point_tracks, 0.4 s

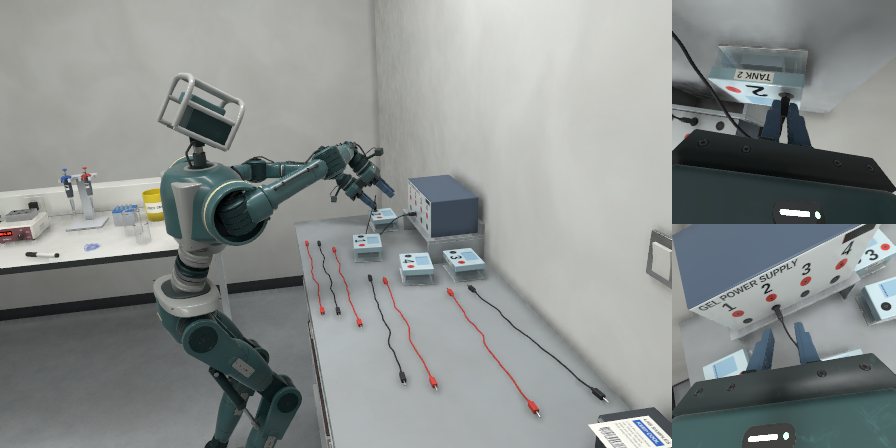R 191 -111 1925, 73 66 15, -11 34 -93, 30. L 146 -76 2174, 76 63 14, 12 -35 93, 11. Base. Camera 765, -6 -94 -34
0: (364.7, 168.4, 1.907)
1: (389.5, 189.5, 1.949)
2: (389.3, 193.6, 1.902)
10: (348.8, 184.4, 2.157)
11: (371.9, 202.6, 2.188)
12: (371.4, 205.1, 2.160)
base: (0.000, 0.000, 0.000)

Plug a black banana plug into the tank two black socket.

0: (364.9, 168.6, 1.908)
1: (389.7, 189.7, 1.949)
2: (389.5, 193.7, 1.903)
10: (349.1, 187.9, 2.163)
11: (371.5, 207.1, 2.190)
12: (371.2, 208.7, 2.171)
